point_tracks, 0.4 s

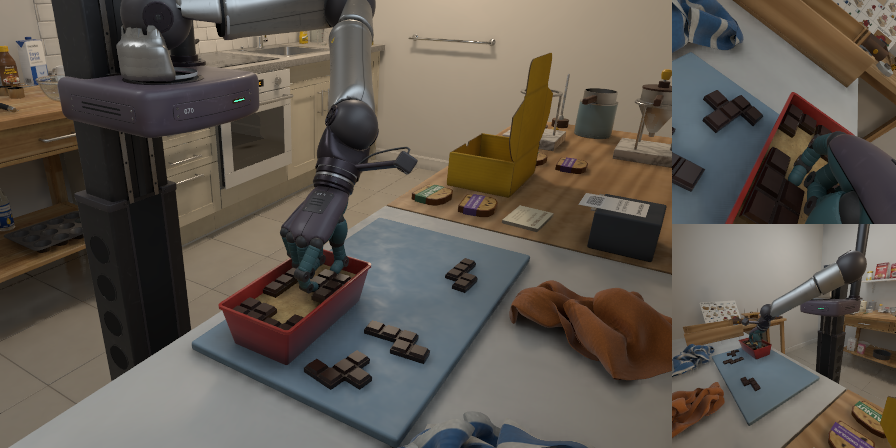R -17 87 772, 3 94 35, -53 31 -79, 26, tips 16 19 107, 16 75 108, 6 45 63, -10 43 56, -22 42 51. Base. Camera 450, 1 -92 -40
0: (319.4, 204.4, 0.730)
1: (331.7, 277.9, 0.790)
2: (313.9, 290.8, 0.754)
3: (0.016, 0.019, 0.107)
4: (0.016, 0.075, 0.108)
5: (0.006, 0.045, 0.063)
6: (-0.010, 0.043, 0.056)
7: (-0.022, 0.042, 0.051)
base: (0.000, 0.000, 0.000)

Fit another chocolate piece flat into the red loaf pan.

0: (318.8, 209.0, 0.733)
1: (328.3, 284.0, 0.787)
2: (316.5, 292.6, 0.763)
3: (0.016, 0.023, 0.106)
4: (0.017, 0.069, 0.106)
6: (-0.010, 0.044, 0.056)
7: (-0.021, 0.041, 0.051)
